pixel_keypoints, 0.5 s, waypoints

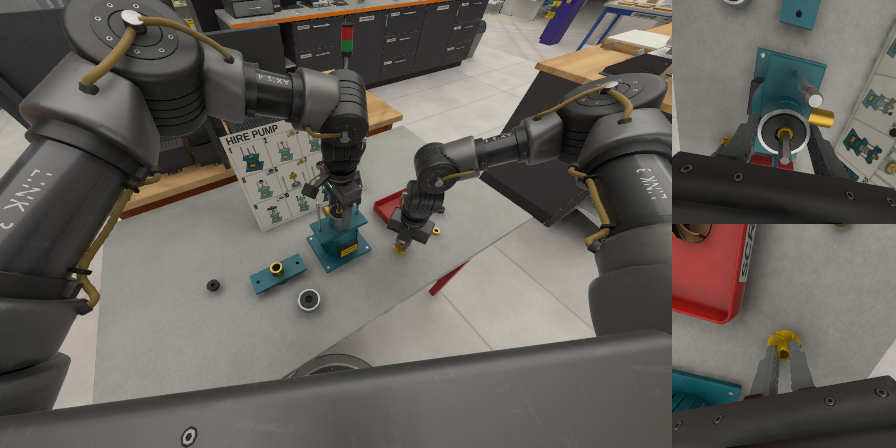R 201 63 684, 0 61 80, 87 40 -30, 14. L 9 -30 587, 0 61 79, -50 -69 53, 56. Base. Head -6 53. Camera 605, 0 -61 -79

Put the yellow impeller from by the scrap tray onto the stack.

R575493500560527498568532502 L503430502493465510512500493 B500500500
